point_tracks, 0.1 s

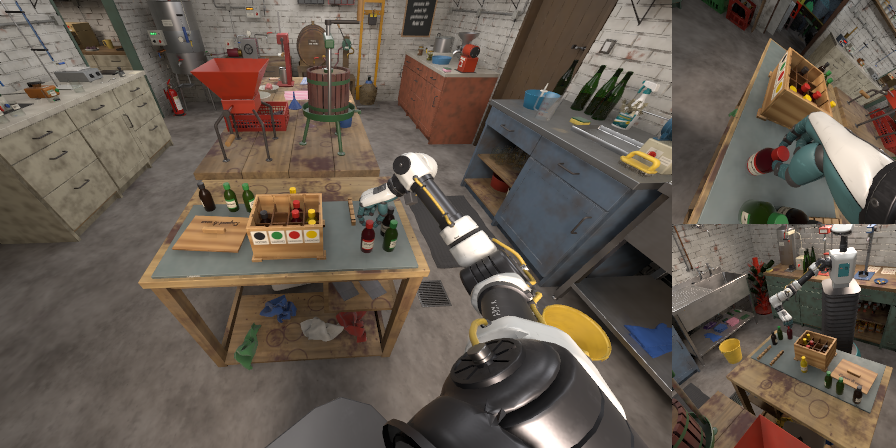R 105 -3 767, -2 74 67, -98 -14 13, 8, tips 15 30 124, 16 64 125, 7 43 67, -10 40 60, -21 40 54. Base. Head -35 40. Camera 663, 1 -74 -67
0: (373.7, 190.1, 0.686)
1: (373.3, 222.7, 0.765)
2: (364.3, 221.4, 0.769)
3: (0.015, 0.030, 0.124)
4: (0.016, 0.064, 0.125)
5: (0.007, 0.043, 0.067)
6: (-0.010, 0.040, 0.060)
7: (-0.021, 0.040, 0.054)
base: (0.000, 0.000, 0.000)
head: (-0.603, 0.706)

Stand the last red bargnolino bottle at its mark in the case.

0: (372.0, 174.6, 0.653)
1: (370.5, 210.2, 0.732)
2: (363.8, 209.3, 0.735)
3: (0.017, 0.046, 0.119)
4: (0.018, 0.047, 0.120)
5: (0.007, 0.043, 0.065)
6: (-0.010, 0.041, 0.057)
7: (-0.021, 0.041, 0.052)
